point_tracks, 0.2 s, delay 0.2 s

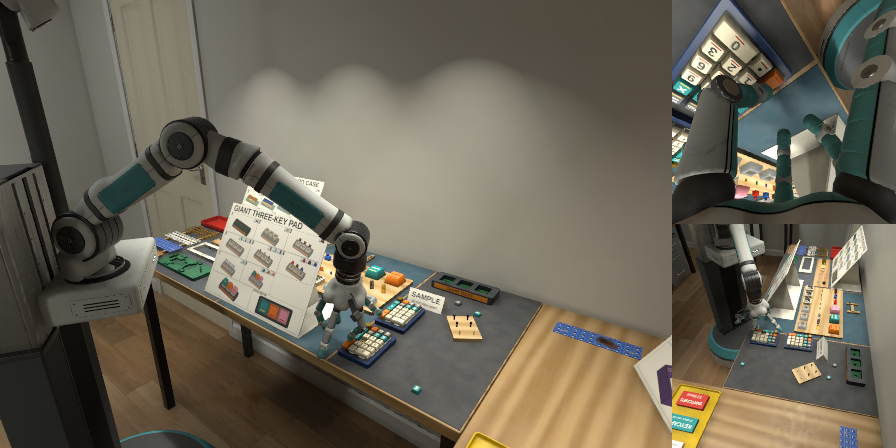R 11 259 1009, -11 89 44, -74 -37 56, 49, tips 0 -33 147, 108 -35 133, 19 26 147, -19 26 146, -111 -36 131. Base. Camera 644, -2 -94 -34
0: (345.0, 287.6, 0.956)
1: (349.9, 334.4, 0.990)
2: (329.2, 320.2, 1.029)
3: (0.000, -0.033, 0.147)
4: (0.108, -0.035, 0.133)
5: (0.019, 0.026, 0.147)
6: (-0.019, 0.026, 0.146)
7: (-0.111, -0.036, 0.131)
base: (0.000, 0.000, 0.000)

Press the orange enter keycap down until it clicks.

0: (344.9, 292.8, 0.960)
1: (349.0, 339.2, 0.995)
2: (327.8, 323.6, 1.035)
3: (0.000, -0.034, 0.147)
4: (0.111, -0.036, 0.131)
5: (0.020, 0.027, 0.147)
6: (-0.020, 0.027, 0.146)
7: (-0.113, -0.037, 0.129)
